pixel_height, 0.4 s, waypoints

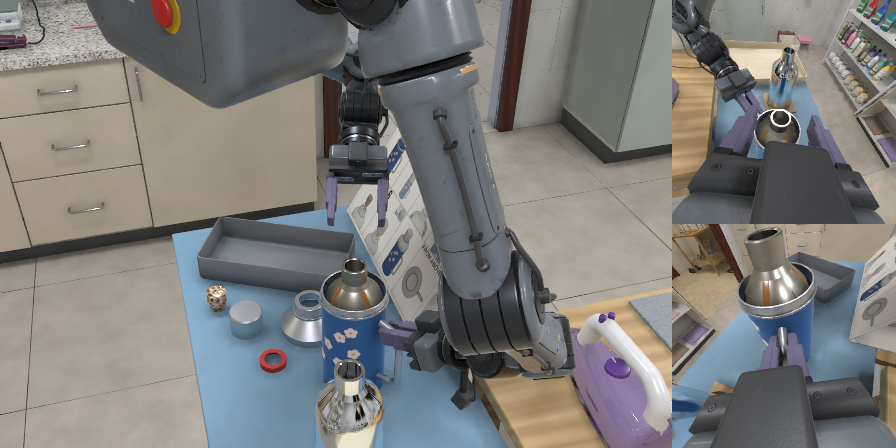R 86 862 884, -66 42 62, 69 0 72, 13. L 29 704 988, -5 45 -89, -100 0 5, 70. Base. Camera 1030, 0 59 81, 100 1 0

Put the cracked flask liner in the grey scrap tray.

R391332168500500500487 L354271252500500500500 B500500500
